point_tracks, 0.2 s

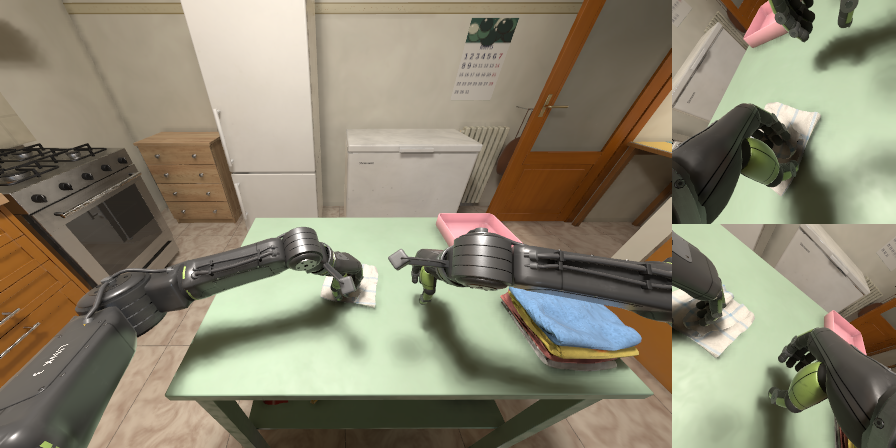R 188 144 500, 0 80 59, 10 -59 80, 39, tips 15 20 124, 21 73 125, 4 74 125, -12 74 121, -28 76 109. L 26 171 571, 0 82 58, -75 39 -54, 32, tips 15 -24 124, 21 -70 126, 4 -70 125, -13 -71 122, -28 -73 109. Base. Camera 1308, 0 -81 -58
0: (433.4, 247.6, 0.429)
1: (422.3, 298.7, 0.476)
2: (416.9, 277.1, 0.523)
3: (0.015, 0.020, 0.124)
4: (0.021, 0.073, 0.125)
5: (0.004, 0.074, 0.125)
6: (-0.012, 0.074, 0.121)
7: (-0.028, 0.076, 0.109)
10: (346.6, 255.5, 0.502)
11: (337.7, 295.6, 0.557)
12: (352.3, 284.5, 0.585)
13: (0.015, -0.024, 0.124)
14: (0.021, -0.070, 0.126)
15: (0.004, -0.070, 0.125)
16: (-0.013, -0.071, 0.122)
17: (-0.028, -0.073, 0.109)
base: (0.000, 0.000, 0.000)

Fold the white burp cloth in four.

0: (433.4, 247.7, 0.429)
1: (422.3, 298.7, 0.476)
2: (416.8, 277.1, 0.523)
3: (0.014, 0.020, 0.124)
5: (0.003, 0.073, 0.125)
7: (-0.028, 0.076, 0.110)
10: (346.2, 259.7, 0.509)
11: (337.5, 298.9, 0.565)
12: (352.0, 287.7, 0.593)
13: (0.015, -0.023, 0.124)
15: (0.004, -0.070, 0.126)
